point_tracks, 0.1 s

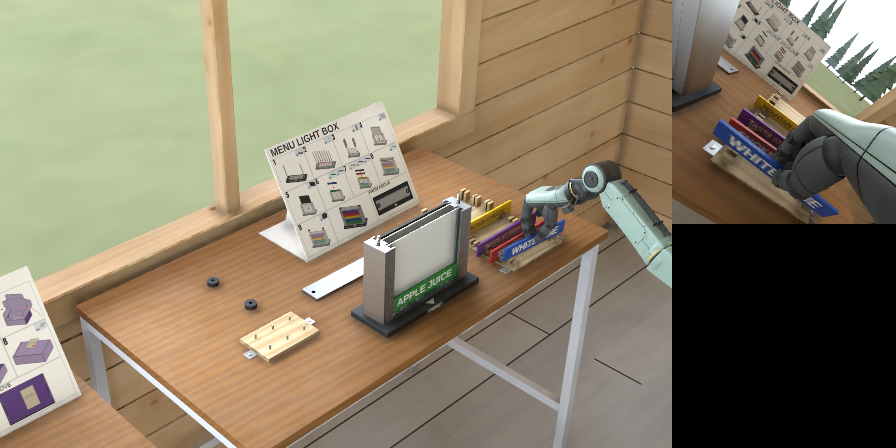R 501 25 2423, -7 81 59, -68 -47 56, 1, tips 20 44 148, 31 65 150, 9 64 151, -13 51 68. Base. Camera 1344, -1 -85 -52
0: (543.7, 193.7, 2.353)
1: (537.6, 235.1, 2.417)
2: (530.8, 231.1, 2.429)
3: (0.020, 0.044, 0.148)
4: (0.031, 0.065, 0.150)
5: (0.009, 0.064, 0.151)
6: (-0.013, 0.051, 0.068)
base: (0.000, 0.000, 0.000)

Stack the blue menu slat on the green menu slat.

0: (543.0, 184.0, 2.327)
1: (536.7, 226.1, 2.391)
2: (530.3, 222.3, 2.403)
3: (0.021, 0.056, 0.145)
4: (0.030, 0.060, 0.148)
5: (0.007, 0.057, 0.148)
6: (-0.013, 0.052, 0.067)
